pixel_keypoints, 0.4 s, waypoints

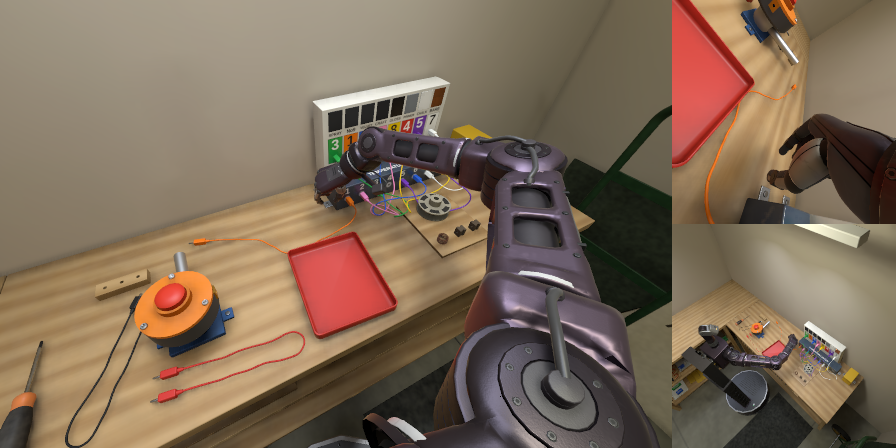R -19 -59 701, -6 43 90, -98 14 -13, 13, tips 13 21 104, 13 57 105, 6 36 63, -9 34 55, -18 33 50. Base. Head -37 46. Camera 546, 0 -69 -72

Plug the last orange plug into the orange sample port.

R456408493468466470458465480t500500500i500500500m500500500r500501499l501500500 B500500500
